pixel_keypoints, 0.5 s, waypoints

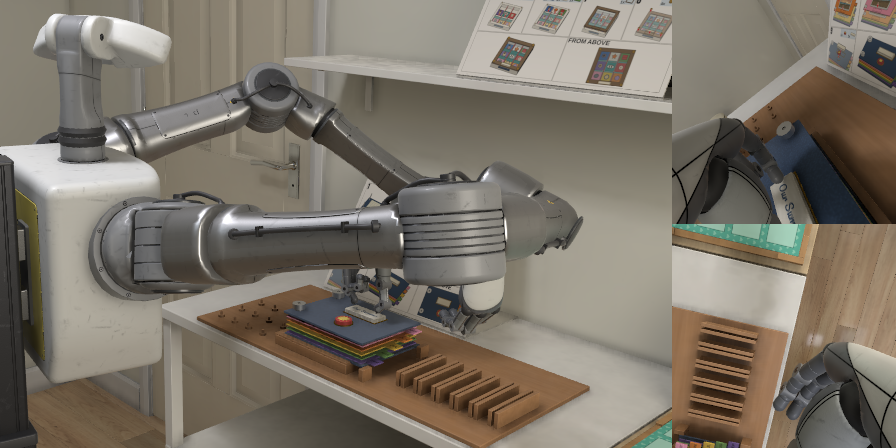R 186 107 1377, -33 19 92, 12 98 -16, 40, tips 14 23 134, 25 78 136, 7 79 135, -11 79 131. L 59 156 1737, -3 97 26, 69 21 -69, 32, tips 14 -17 126, 17 -84 127, 7 -47 74, -11 -44 66. Base. Camera 697, 3 -97 -26

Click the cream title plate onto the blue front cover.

R657586499616571499623634499t500500500i500500500m500500500r500500500 L532527499540622498519609500t499503500i499498500m500500506r500501505 B500500500
